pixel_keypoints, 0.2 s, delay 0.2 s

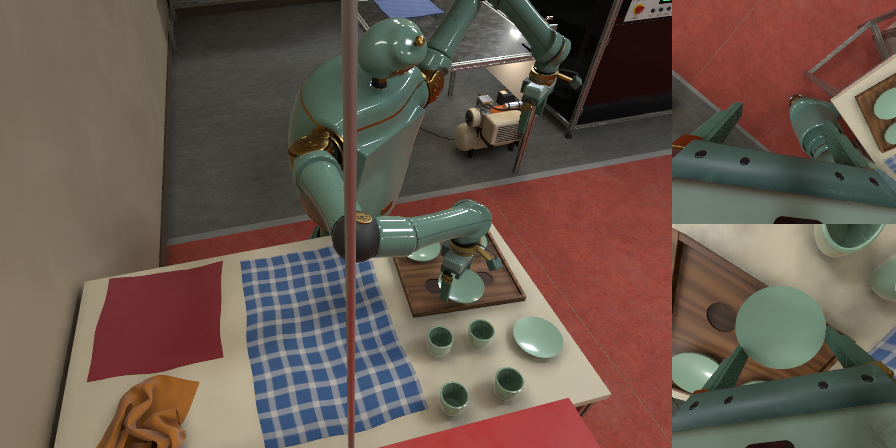R 293 139 1163, 3 72 69, -60 56 -56, 106. L 563 -303 1372, 3 72 69, -64 54 -55, 110. Base. Camera 1774, -2 -72 -69

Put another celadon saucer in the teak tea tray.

R622532502625560500604605504 L703285500 B500500500
